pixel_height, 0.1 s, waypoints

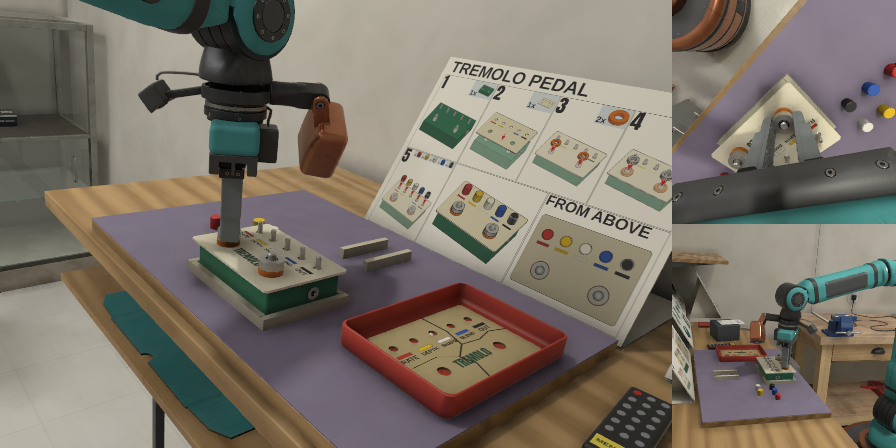R -93 233 602, 0 100 0, -16 0 99, 22. Camera 312, 4 34 94, 99 -11 0

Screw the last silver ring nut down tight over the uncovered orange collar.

R228226078500544500478
